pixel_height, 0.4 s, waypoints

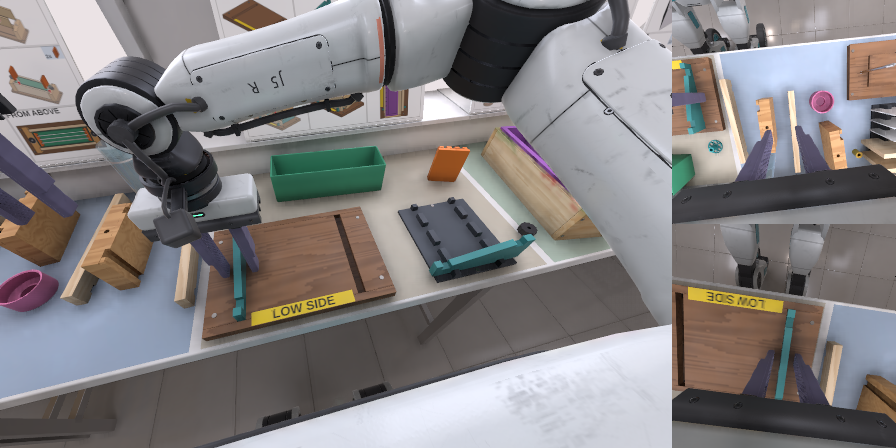R -163 346 199, 0 100 0, -97 0 -23, 36. L -408 236 224, 0 100 0, -96 0 -28, 42. Base. Head -13 50. Camera 379, 0 77 64, 100 0 0

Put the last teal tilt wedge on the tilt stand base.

R228241099500503500500 L041209143 B500500500 E501500
